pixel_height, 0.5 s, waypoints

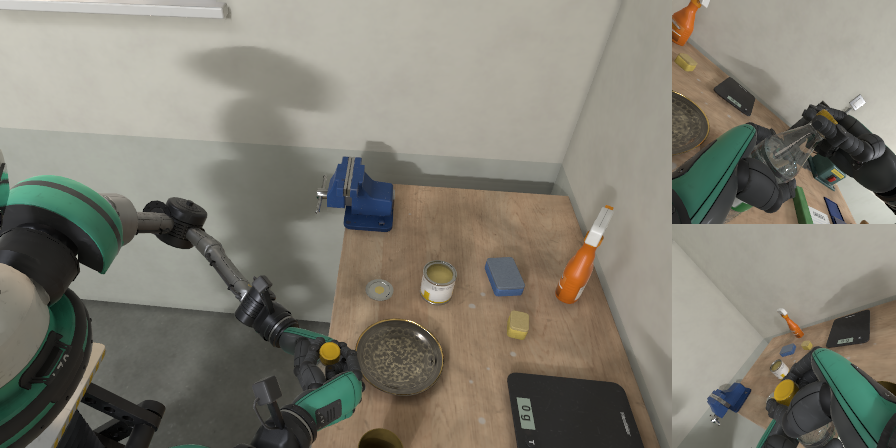R -7 648 435, -9 28 96, 100 1 9, 2, tips 23 30 122, 18 51 121, 6 45 58, -10 43 56, -22 42 51. L -15 725 395, 15 10 -98, -99 -2 -16, 26, tips 15 -32 122, 22 -77 124, 4 -69 124, -12 -75 121, -28 -100 105. Camera 888, 0 67 74, 100 0 0

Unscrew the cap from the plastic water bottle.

R330345241499499500531t492485502i497527503m500501517r500496506l500498505 L326396161499500500485t503462482i499519497m500507498r501506499l500501501
